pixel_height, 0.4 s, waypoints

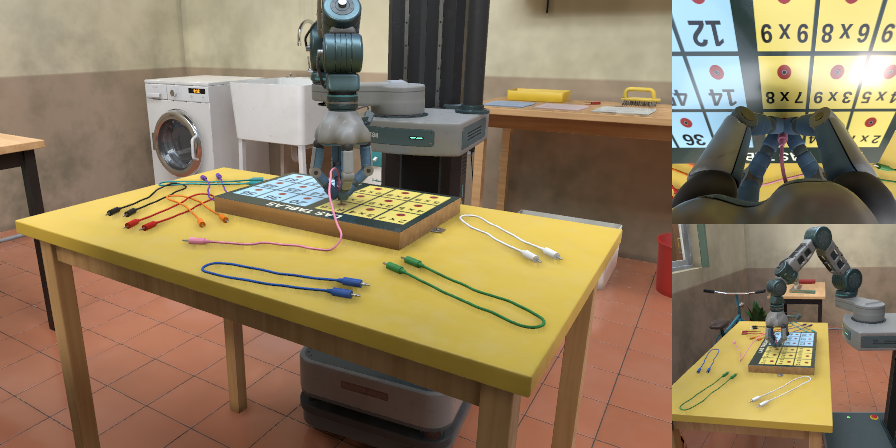R 10 288 1105, -1 100 -1, 19 -1 -98, 5, tips 0 -10 152, 8 0 152, 0 14 155, -16 0 156. Base. Camera 349, 0 31 95, 100 1 0

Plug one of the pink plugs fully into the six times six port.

R342190060500500500495t500516489i472500478m500466473r537500472 B500500500
